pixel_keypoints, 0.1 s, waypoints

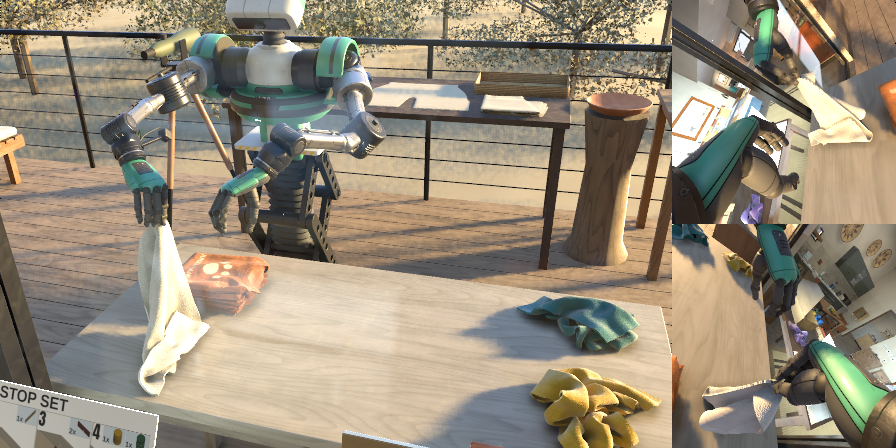R -397 -10 1428, 5 95 30, 67 20 -72, 0, tips 15 39 125, 22 53 126, 4 48 125, -12 47 122, -28 49 110. L -218 7 1393, -6 98 17, 95 0 30, 43, tips 15 -18 124, 21 -76 125, 4 -76 125, -12 -77 122, -28 -79 109. Base. Camera 1733, -4 -89 -45

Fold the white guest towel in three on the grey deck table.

R317414500322491500326493500t506543476i497474487m501489493r500500500l500501500 L402421500416503500384503499t500500500i500501500m500499500r500500500l500500500 B497579499
